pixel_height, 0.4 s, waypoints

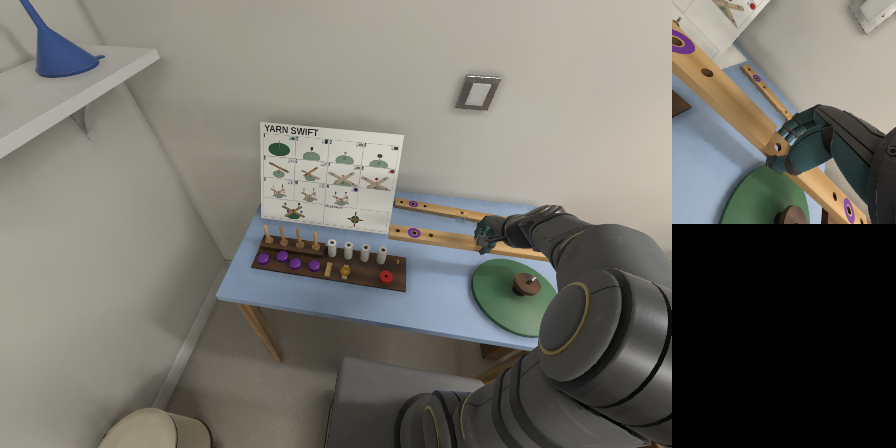R 349 528 384, 0 100 0, 18 0 98, 31, tips 12 21 105, 18 64 105, 3 65 105. Base. Camera 683, 0 76 65, 100 0 0

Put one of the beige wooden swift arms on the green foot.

R550261170500499500485t503516495i500489498m501494498 B500500500
